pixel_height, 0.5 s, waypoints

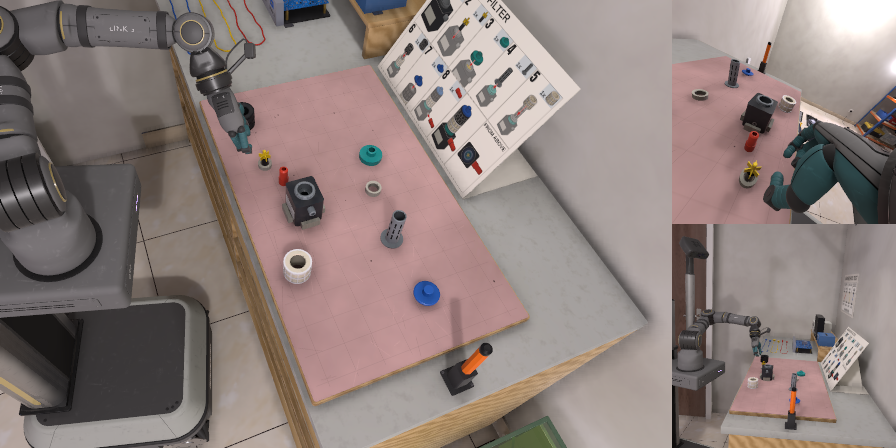R -98 768 674, 33 94 6, 18 0 -98, 13, tips 14 21 90, 14 58 91, 5 37 62. Camera 856, 8 84 54, 100 -9 0

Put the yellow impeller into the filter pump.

R263153055501499500497t500502500i500497500m500500500
